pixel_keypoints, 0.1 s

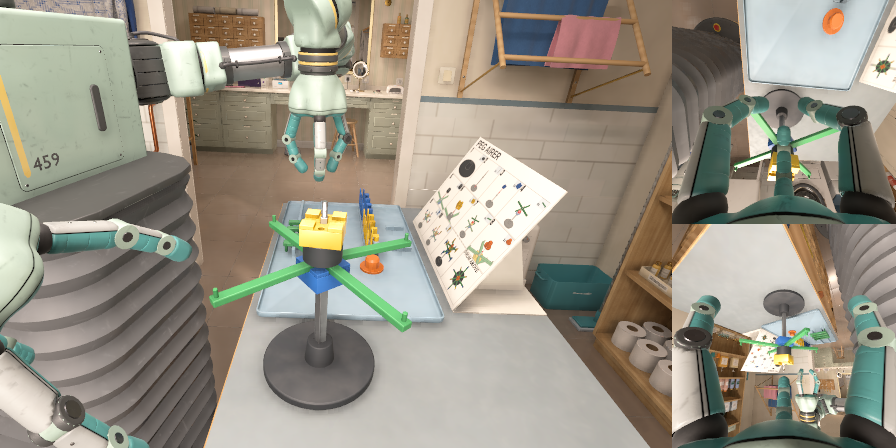R -167 87 274, 26 54 80, -51 -63 59, 142, tips 0 -82 147, 71 41 146, -71 41 146. L -30 -96 638, -2 88 47, 81 -26 53, 38, tips 0 27 147, 24 -14 147, -23 -13 147. Base. Camera 471, 5 -90 -43

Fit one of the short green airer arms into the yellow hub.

R110570500t500499500i500499500m500500500 L475332621483420618468433615t500494498i493504498m505503498 B500500500
